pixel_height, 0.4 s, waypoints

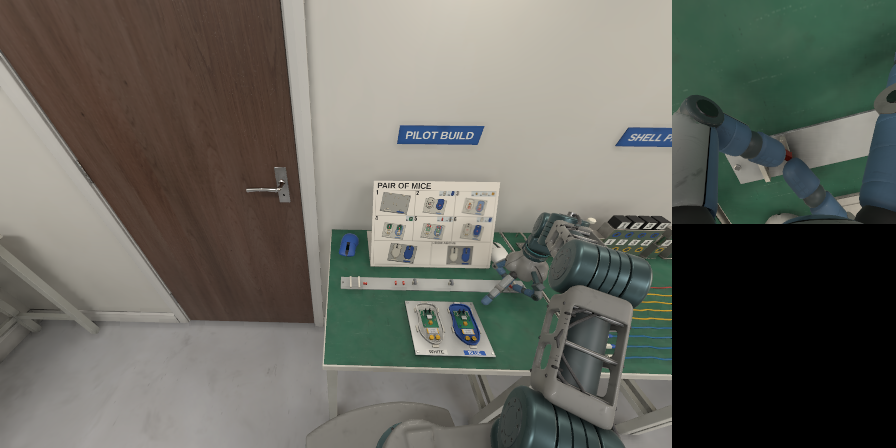R 565 697 500, 0 100 0, -45 0 89, 5, tips 0 -12 128, 121 0 141, 0 12 128, -121 0 141. Base. Camera 707, 0 64 76, 100 0 0

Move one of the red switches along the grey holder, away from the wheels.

R508289004500500500497t500501499i500500500m500498498r501500500 B500500500
